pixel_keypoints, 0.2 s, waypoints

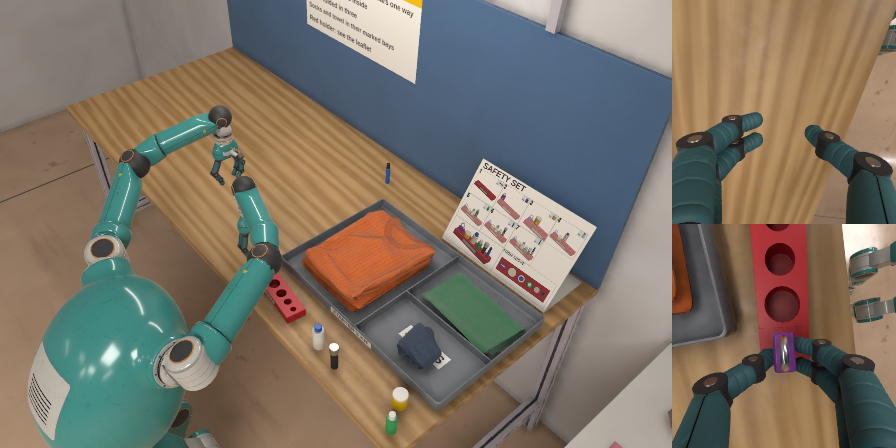R -247 91 1995, 11 85 52, -85 35 -39, 15, tips 0 -16 145, 12 16 146, -12 17 147. L -356 -157 2105, 0 74 68, -69 49 -53, 42, tips 0 30 146, 12 -29 147, -12 -29 147. Base. Camera 1488, -1 -74 -68

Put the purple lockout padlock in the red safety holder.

R415495501424542499418545502t500512496i500489496m500491497 L389385500387434501399423499t500499500i500500500m500500500 B500500500
